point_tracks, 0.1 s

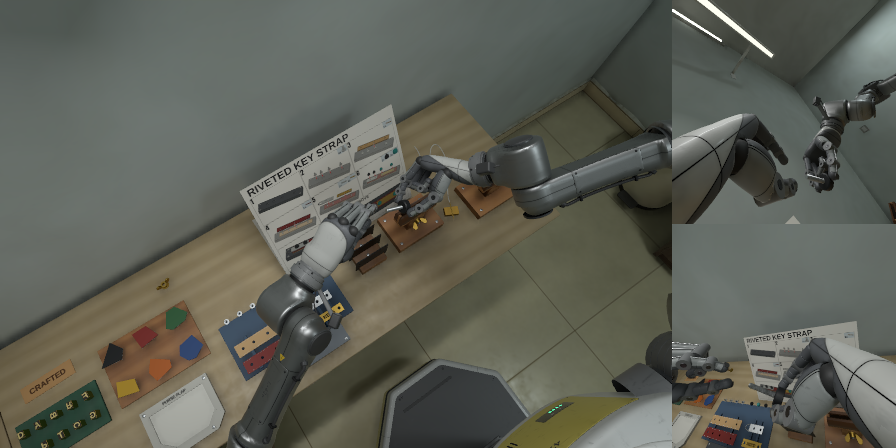R 141 -43 870, -58 71 40, -52 -70 49, 13, tips 15 28 134, 17 66 135, 7 49 67, -11 47 60. L 62 -13 814, 59 -49 65, -22 67 71, 12, tips 15 -31 134, 16 -71 135, 7 -47 80, -11 -44 71. Base. Camera 1135, 0 -36 -93
0: (445.0, 156.0, 0.823)
1: (409.5, 207.4, 0.862)
2: (399.6, 196.2, 0.879)
3: (0.015, 0.028, 0.134)
4: (0.017, 0.066, 0.135)
5: (0.007, 0.049, 0.067)
6: (-0.011, 0.047, 0.060)
10: (330.0, 249.3, 0.737)
11: (365.5, 221.6, 0.825)
12: (370.1, 210.1, 0.803)
13: (0.015, -0.031, 0.134)
14: (0.016, -0.071, 0.135)
15: (0.007, -0.047, 0.080)
16: (-0.011, -0.044, 0.071)
base: (0.000, 0.000, 0.000)

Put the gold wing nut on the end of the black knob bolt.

0: (445.4, 155.7, 0.823)
1: (407.8, 204.8, 0.866)
2: (401.9, 198.1, 0.876)
3: (0.016, 0.045, 0.130)
4: (0.020, 0.049, 0.130)
5: (0.007, 0.048, 0.068)
6: (-0.011, 0.046, 0.060)
10: (330.4, 248.9, 0.737)
11: (365.9, 221.3, 0.825)
12: (370.4, 209.8, 0.803)
13: (0.015, -0.030, 0.134)
14: (0.016, -0.070, 0.135)
16: (-0.011, -0.043, 0.070)
base: (-0.001, 0.043, 0.000)
